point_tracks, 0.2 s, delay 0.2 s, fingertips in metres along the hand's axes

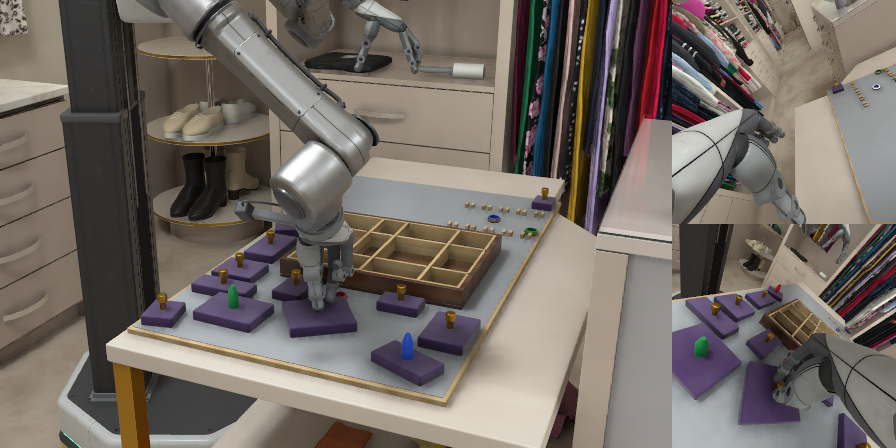R -22 105 1176, 0 94 35, 24 -34 91, 9, tips 17 41 135, 26 64 135, 6 69 136, -11 43 71. L 110 -344 1816, 0 93 36, -100 0 0, 104, tips 9 10 133, 25 -112 135, 6 -113 135, -11 -113 131. Base. Camera 563, 0 -94 -35
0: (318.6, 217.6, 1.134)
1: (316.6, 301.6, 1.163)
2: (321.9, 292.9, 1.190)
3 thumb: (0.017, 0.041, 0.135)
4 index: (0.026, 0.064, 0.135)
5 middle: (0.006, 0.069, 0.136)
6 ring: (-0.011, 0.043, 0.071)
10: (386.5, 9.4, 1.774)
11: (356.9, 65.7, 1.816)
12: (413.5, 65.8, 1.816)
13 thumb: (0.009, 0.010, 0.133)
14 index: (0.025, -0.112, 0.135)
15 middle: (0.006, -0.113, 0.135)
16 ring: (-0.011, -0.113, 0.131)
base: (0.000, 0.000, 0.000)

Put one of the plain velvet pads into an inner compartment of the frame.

0: (320.2, 204.9, 1.130)
1: (319.0, 288.1, 1.163)
2: (322.6, 282.3, 1.182)
3 thumb: (0.019, 0.049, 0.133)
4 index: (0.024, 0.056, 0.132)
5 middle: (0.007, 0.069, 0.136)
10: (386.4, 9.4, 1.774)
11: (356.8, 65.7, 1.816)
12: (413.4, 65.8, 1.816)
